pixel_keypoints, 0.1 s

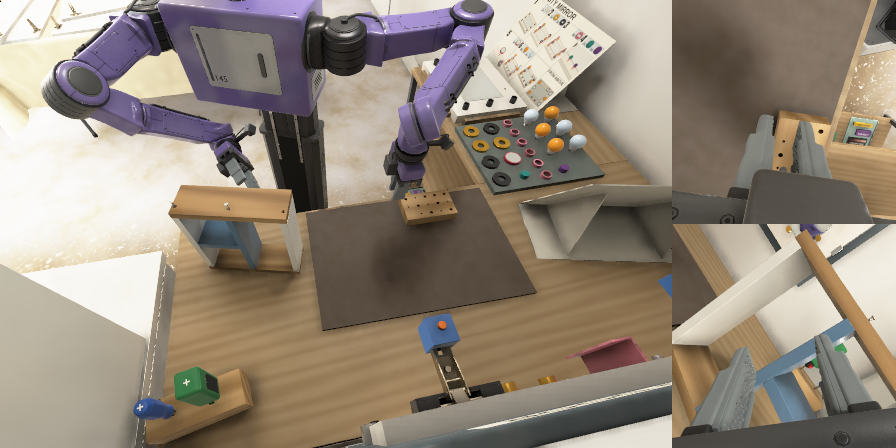R -225 -102 816, 50 72 -48, -36 -33 -87, 50. L 149 -82 778, -4 53 85, -17 -84 52, 20. Base. Camera 799, -2 -56 -83

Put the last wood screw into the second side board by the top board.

R395396500419448500403430500 L598391550583434543588452543 B500500500
